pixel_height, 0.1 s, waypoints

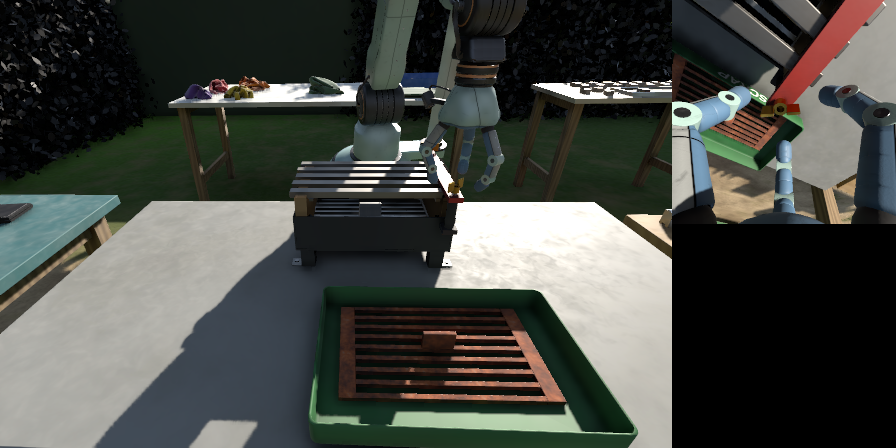R 211 232 567, 0 100 0, 100 0 6, 73, tips 0 -44 146, 39 23 147, -38 22 146. Base. Camera 451, -1 50 87, 100 2 0

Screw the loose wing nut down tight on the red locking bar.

R463171223500500499499t500500500i500500500m500500500 B500500500
